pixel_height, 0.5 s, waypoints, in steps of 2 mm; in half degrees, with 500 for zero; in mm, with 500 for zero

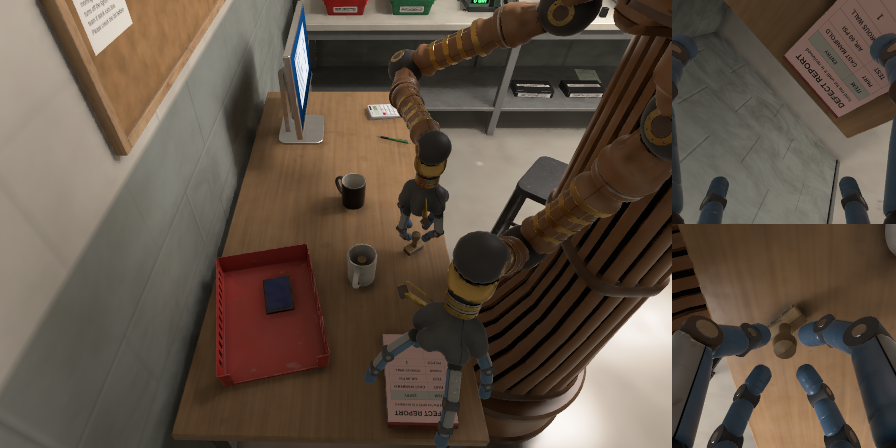R 223 842 788, 0 100 0, -60 0 80, 44, tips 0 -31 179, 32 0 179, 0 32 179, -33 0 179. L 165 751 311, -19 93 -31, 0 32 95, 195, tips 0 110 179, 110 0 179, 0 -110 179, -110 0 179. Camera 1670, -1 72 70, 100 1 0

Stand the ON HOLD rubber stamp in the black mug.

R415235401500500500479t500512500i489500500m500489500r509500500 L428382459
